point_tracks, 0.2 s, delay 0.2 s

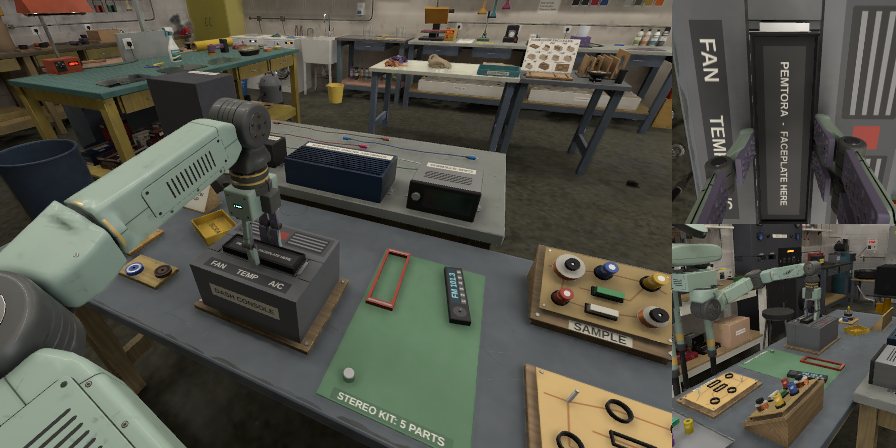R -146 47 624, 0 82 58, 41 -53 75, 46. Base. Camera 545, 0 -82 -58
0: (252.2, 193.8, 0.554)
1: (251.2, 256.8, 0.599)
2: (270.6, 237.2, 0.648)
base: (0.000, 0.000, 0.000)

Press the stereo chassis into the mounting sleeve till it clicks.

0: (252.6, 193.6, 0.553)
1: (246.0, 262.3, 0.585)
2: (275.6, 232.5, 0.660)
